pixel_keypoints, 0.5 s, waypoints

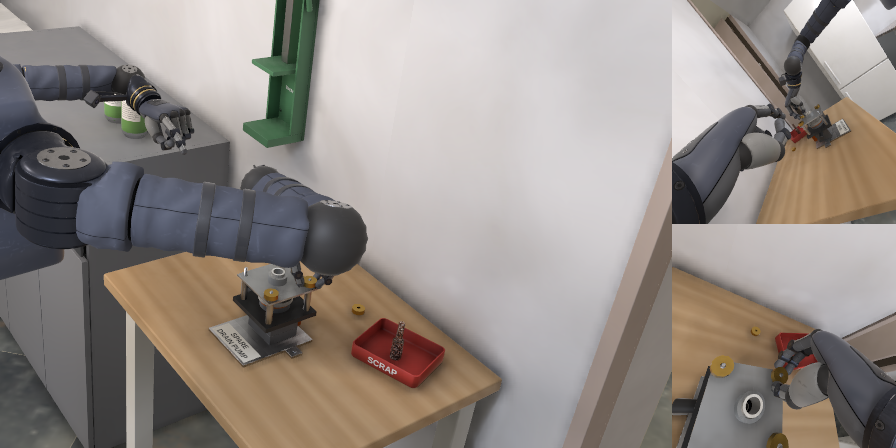R -47 98 1479, -13 85 51, 95 -4 31, 16, tips 15 31 124, 24 63 125, 6 62 125, -10 43 56, -22 42 51. L -322 -134 1673, 34 94 1, -59 21 78, 0, tips 32 -78 95, 29 -109 121, 6 -40 64, -10 -38 59, -22 -37 55. Camera 958, 12 -86 -50

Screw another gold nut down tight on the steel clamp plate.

R481492502469575509479584493t504520493i498491497m500491496r500500500l501499501 L320316501338402501342398501t500499499i500499501m500501500r500500500l500500500
